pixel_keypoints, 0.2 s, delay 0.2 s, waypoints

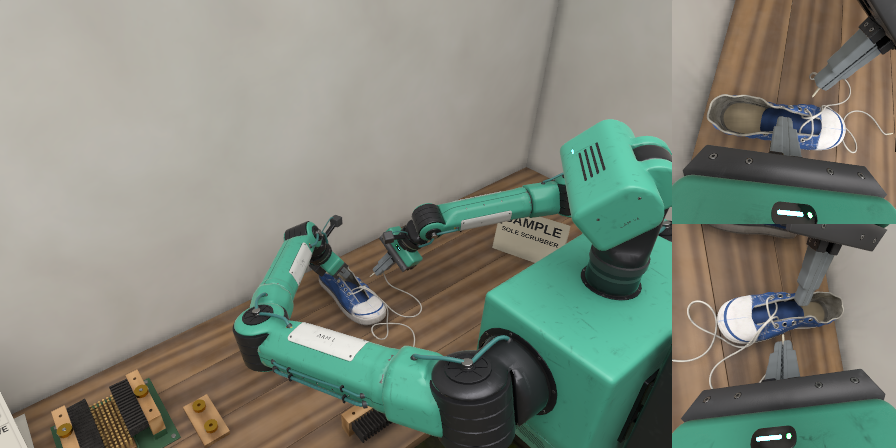R 116 123 1465, -54 62 57, -52 -78 34, 1. L 23 132 1468, 50 46 73, 57 47 -68, 0. Base. Camera 1073, -3 -81 -59

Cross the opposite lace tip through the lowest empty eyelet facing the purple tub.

R563533502538574506536568503 L485543499510575498504568501 B500500500
